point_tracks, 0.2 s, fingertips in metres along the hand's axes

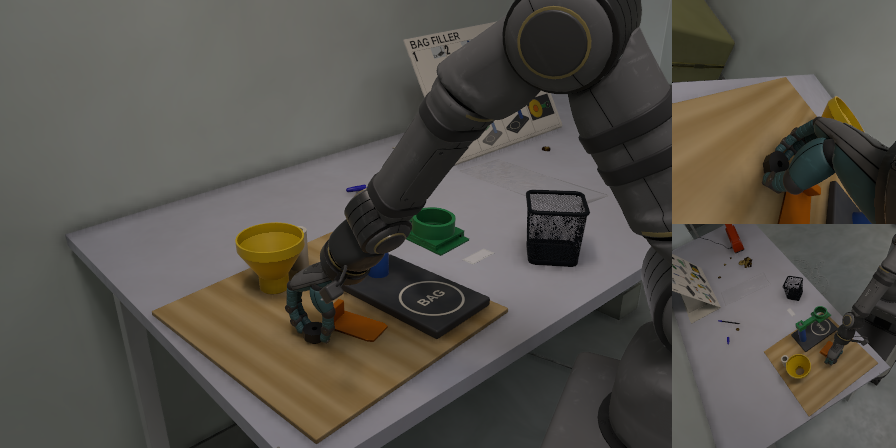R -32 143 888, 4 90 43, -76 -25 60, 27, tips 13 17 105, 18 58 106, 3 57 105. Base. Camera 532, -5 -90 -43
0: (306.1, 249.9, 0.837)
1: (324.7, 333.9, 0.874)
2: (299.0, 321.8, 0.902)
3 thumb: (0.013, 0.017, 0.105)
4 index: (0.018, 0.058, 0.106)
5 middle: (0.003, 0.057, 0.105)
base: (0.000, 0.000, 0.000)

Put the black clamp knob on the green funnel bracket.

0: (306.0, 249.9, 0.837)
1: (320.4, 331.8, 0.878)
2: (302.9, 323.6, 0.898)
3 thumb: (0.013, 0.022, 0.104)
4 index: (0.018, 0.056, 0.105)
5 middle: (0.003, 0.056, 0.105)
